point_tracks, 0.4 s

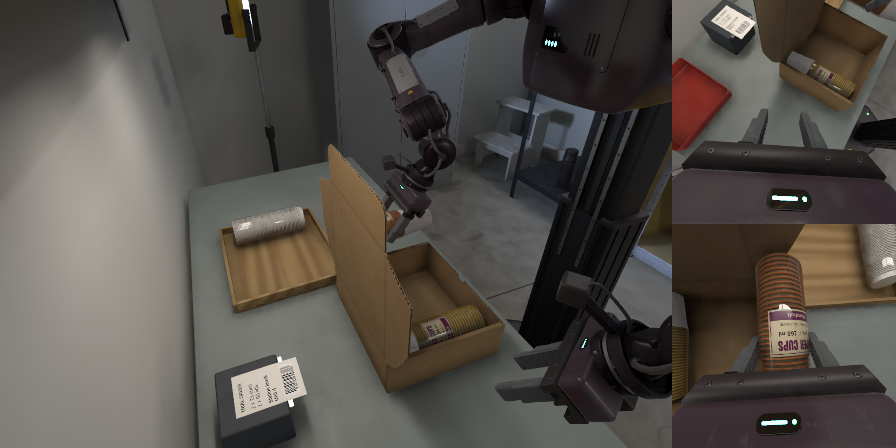R 112 7 880, -47 77 42, -33 -60 73, 66. L 225 187 469, -40 43 81, 68 -45 58, 45. Base. Camera 647, -6 -82 -56
0: (412.2, 183.8, 0.829)
1: (391.4, 237.8, 0.849)
2: (375.6, 215.2, 0.911)
10: (613.4, 360.6, 0.372)
11: (527.0, 357.1, 0.488)
12: (506.0, 393.2, 0.450)
base: (0.000, 0.000, 0.000)

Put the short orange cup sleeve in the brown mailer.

0: (429.2, 205.3, 0.760)
1: (403.6, 261.1, 0.789)
2: (387.0, 234.4, 0.844)
10: (613.8, 360.3, 0.372)
11: (527.3, 356.9, 0.488)
12: (506.3, 392.9, 0.450)
